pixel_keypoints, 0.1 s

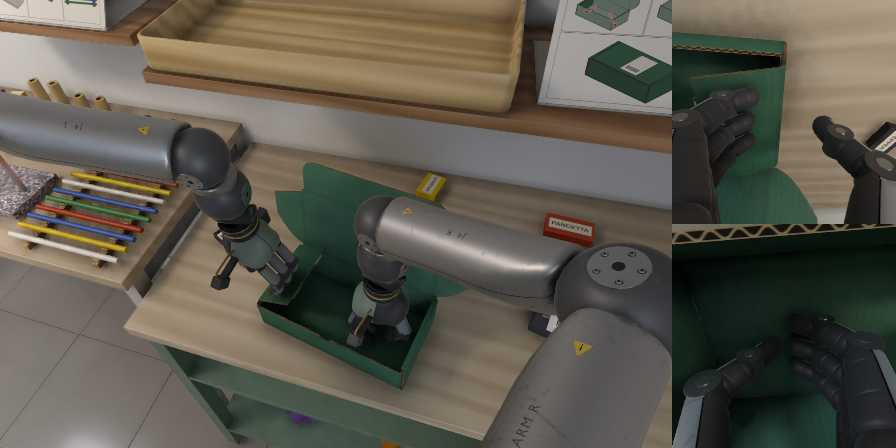R 80 197 815, 5 65 76, -88 -33 34, 8, tips 0 -14 142, 23 12 145, 0 12 145, -23 13 145. L -127 88 805, 13 56 82, -87 -32 36, 50, tips 0 35 145, 23 -29 146, 0 -33 146, -23 -33 146. Base. Camera 763, -6 -66 -75

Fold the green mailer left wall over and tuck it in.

R545613511551669509534658511t500500501i500501501m500502501r500501501 L413520501414561503449583501t500501500i500493501m500500500r500499500 B500500500
